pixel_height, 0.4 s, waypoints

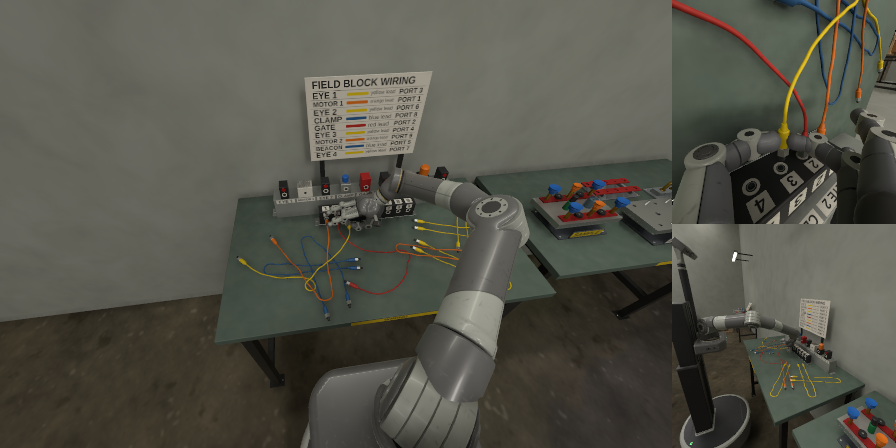R 51 779 715, -62 78 -3, -78 -62 -11, 6, tips 0 -16 157, 30 95 176, 0 13 159, -30 95 176. Base. Head -8 47. Camera 815, 0 73 68, 100 0 0

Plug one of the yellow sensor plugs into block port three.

R348224038498498499494t500513492i500500500m500480488r500500500 B500500500
